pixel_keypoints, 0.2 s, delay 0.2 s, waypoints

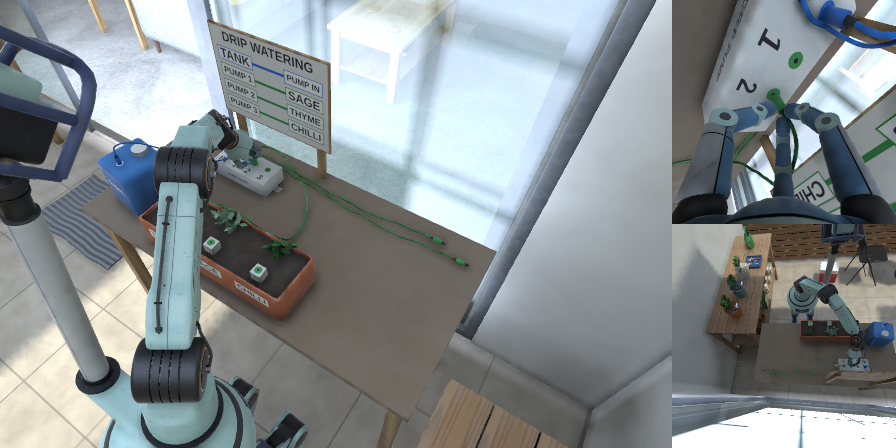R -268 -221 1436, 26 15 96, 40 -92 3, 11, tips 0 -19 146, 9 4 148, -10 4 148. Base. Camera 1855, 0 -64 -77

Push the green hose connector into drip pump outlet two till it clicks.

R399378500414401500417392500t500500500i485496492m518496491 B500500500
